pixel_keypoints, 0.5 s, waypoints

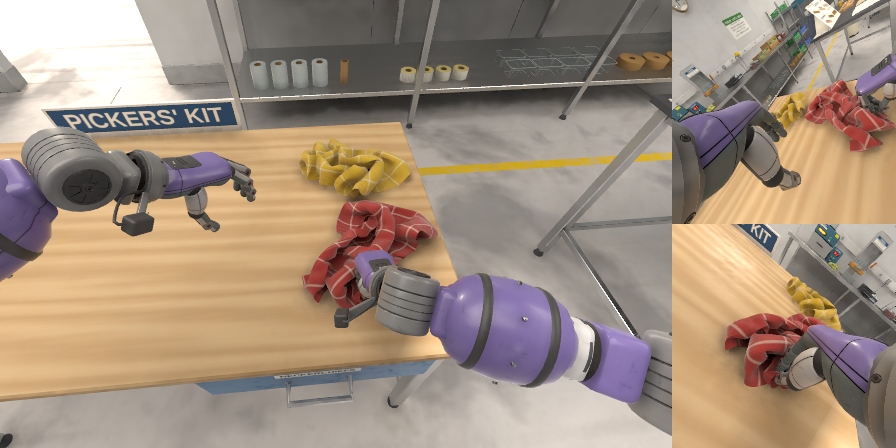R 57 128 609, 0 59 81, -15 -80 59, 0, tips 17 42 125, 22 55 126, 6 49 124, -12 47 122. L -175 -25 527, 11 50 86, -64 70 -33, 60, tips 15 -9 124, 21 -84 126, 4 -85 125, -13 -84 121. Base. Head -5 52. Camera 1384, 0 -62 -79

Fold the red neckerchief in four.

R540515423533571446530556444t504539477i497473487m499492494r500500500 L359404499378499501411453498t500500500i501501500m500500500r500500500 B500500500 E499500
